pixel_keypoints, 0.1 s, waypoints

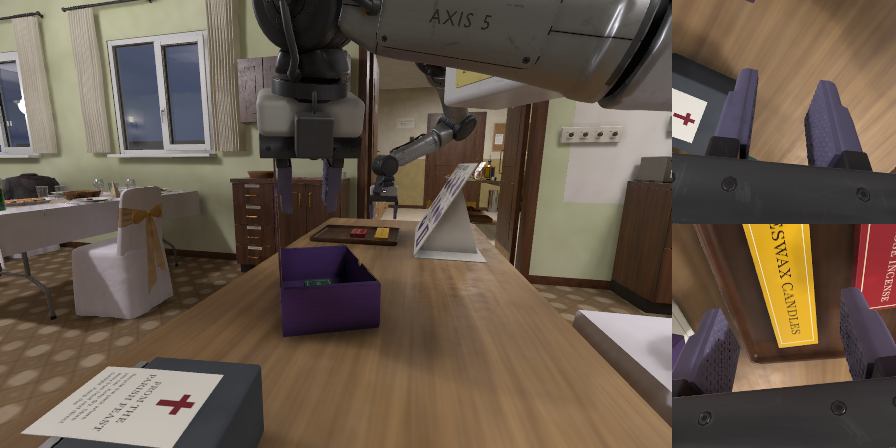R 169 -32 1137, -1 98 18, -98 -4 18, 71. L -31 -31 345, -6 86 50, 98 -4 18, 35. Base. Camera 262, 0 -98 -18

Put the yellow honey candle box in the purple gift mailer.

R546442503558493503532491503 L474275500 B500500500
